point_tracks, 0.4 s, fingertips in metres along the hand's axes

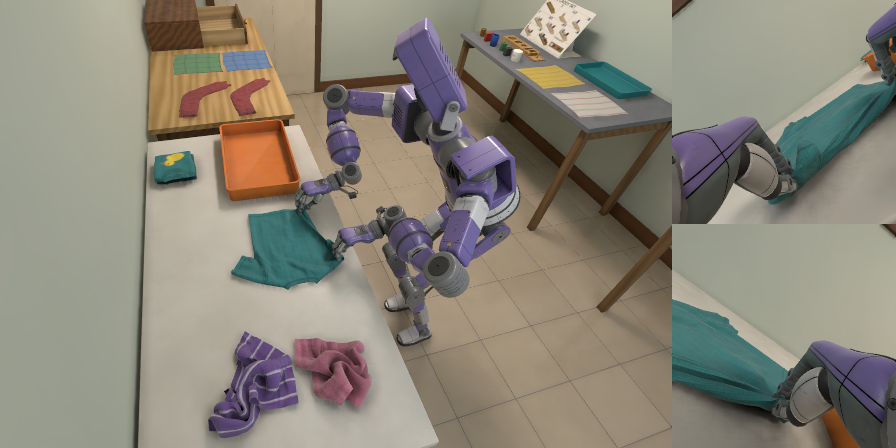R -125 -56 1457, -52 69 50, -80 -20 -56, 0, tips 16 37 125, 21 50 126, 6 50 125, -12 47 122. L 5 92 1318, -50 70 52, 82 18 54, 0, tips 17 -38 125, 22 -51 126, 5 -48 126, -12 -48 122. Base. Camera 1034, 5 -70 -71
0: (317.2, 183.1, 1.397)
1: (303.1, 208.1, 1.463)
2: (298.4, 206.9, 1.451)
3 thumb: (0.016, 0.037, 0.125)
4 index: (0.021, 0.050, 0.126)
5 middle: (0.006, 0.050, 0.125)
6 ring: (-0.012, 0.047, 0.122)
10: (355.4, 225.7, 1.256)
11: (338.9, 251.4, 1.323)
12: (333.9, 250.5, 1.312)
13 thumb: (0.017, -0.038, 0.125)
14 index: (0.022, -0.051, 0.126)
15 middle: (0.005, -0.048, 0.126)
16 ring: (-0.012, -0.048, 0.122)
base: (0.000, 0.000, 0.000)

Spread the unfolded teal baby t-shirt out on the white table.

0: (321.4, 182.8, 1.402)
1: (307.1, 207.6, 1.468)
2: (302.5, 206.4, 1.457)
3 thumb: (0.020, 0.072, 0.107)
4 index: (0.019, 0.028, 0.115)
5 middle: (0.005, 0.040, 0.120)
6 ring: (-0.012, 0.048, 0.122)
10: (357.2, 224.8, 1.256)
11: (343.2, 250.8, 1.328)
12: (338.0, 250.3, 1.319)
13 thumb: (0.019, -0.075, 0.107)
14 index: (0.018, -0.028, 0.115)
15 middle: (0.005, -0.037, 0.120)
16 ring: (-0.012, -0.047, 0.122)
